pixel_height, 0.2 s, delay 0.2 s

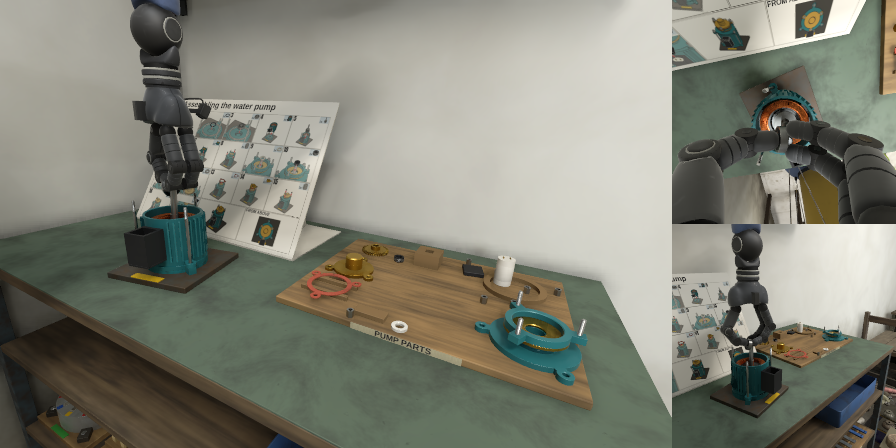R -300 142 622, 0 100 0, 74 0 -67, 7, tips 0 -17 159, 15 12 160, -15 13 159. Base. Camera 303, 1 30 95, 100 -4 0

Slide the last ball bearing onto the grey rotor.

R173187161500500500493t500503499i500498499m500497499 B500500500
